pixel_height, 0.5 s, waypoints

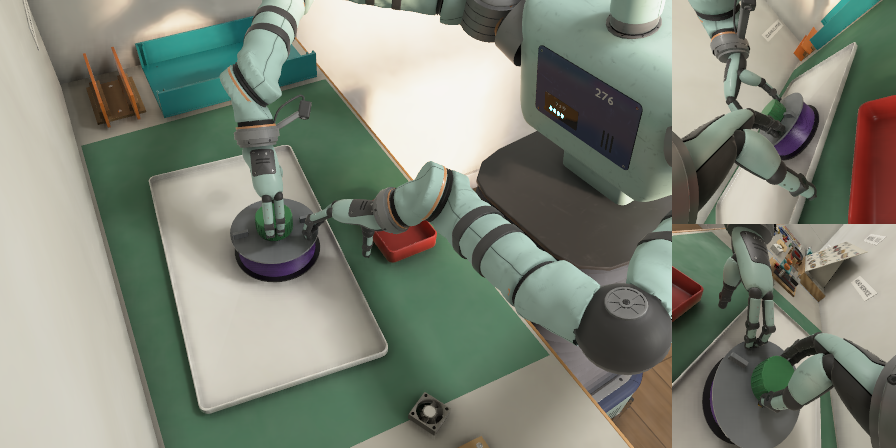R -106 680 667, 0 100 1, 14 1 -99, 49, tips 13 9 105, 18 70 105, 3 71 105. L -7 711 640, -26 96 7, 93 27 -26, 80, tips 13 7 104, 18 -86 105, 3 -86 105. Base. Camera 761, -1 72 69, 100 2 0

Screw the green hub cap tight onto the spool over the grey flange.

R273216080499615500486t502510499i499492499m500494499 L338243043500500497485t500500500i500500500m501510502 B500500500
